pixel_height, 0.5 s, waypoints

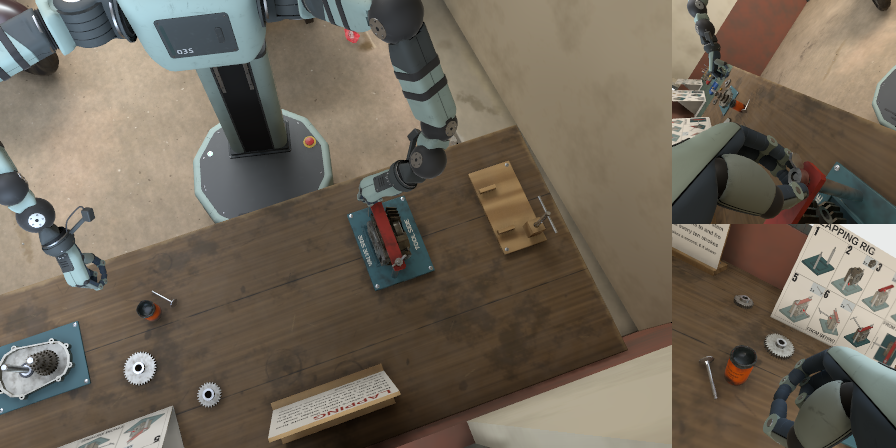R -535 1222 278, 37 93 5, 10 1 -99, 0, tips 14 33 90, 17 42 91, 6 37 57, -8 35 51. L 58 1186 446, 1 100 -1, 99 0 17, 8, tips 13 -29 104, 20 -52 106, 5 -47 105, -8 -35 48. Base. Camera 1335, -2 95 31, 100 2 0

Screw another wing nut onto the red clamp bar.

R105274113500500500500t501503499i500498499m500500500r500500500 L372192164501532500501t500501500i500499500m500499500r500500500 B500500500
